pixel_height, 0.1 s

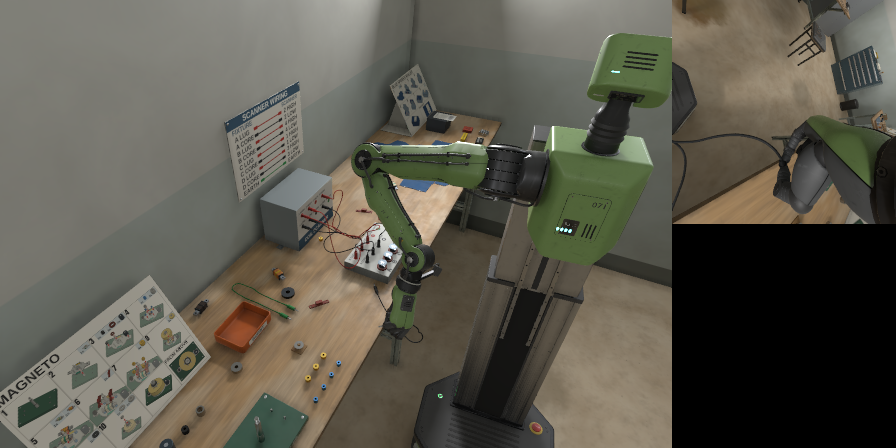R 132 930 760, -42 87 28, 2 32 -95, 1, tips 18 35 106, 20 57 108, 7 45 63, -10 43 56. Base. Camera 1059, -1 61 79, 100 1 0

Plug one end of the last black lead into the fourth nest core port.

R394334126488491487499t502515492i502485489m500500500r500499501 B500500500
